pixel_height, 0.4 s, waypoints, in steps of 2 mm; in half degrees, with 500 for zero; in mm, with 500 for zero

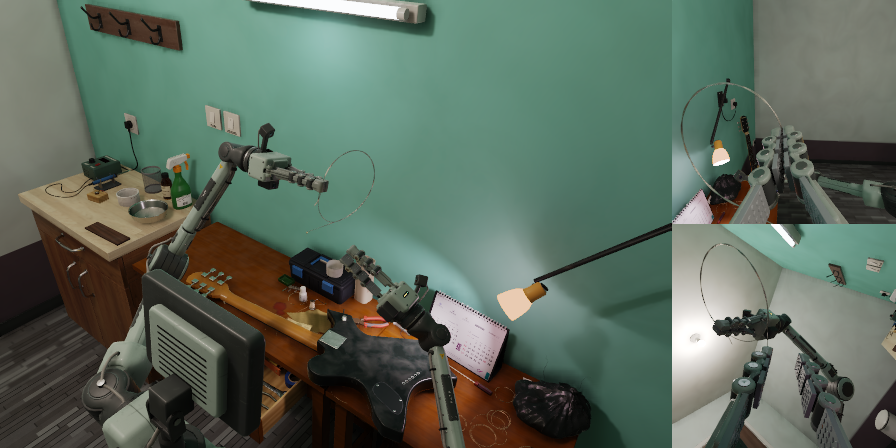R 55 610 861, -73 -49 48, -31 86 41, 30. L -23 432 868, 80 0 -60, -58 -25 -77, 0. Camera 1788, 2 52 86, 100 -3 0

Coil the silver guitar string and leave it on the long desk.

R342241604545497544494 L320166697492500507499
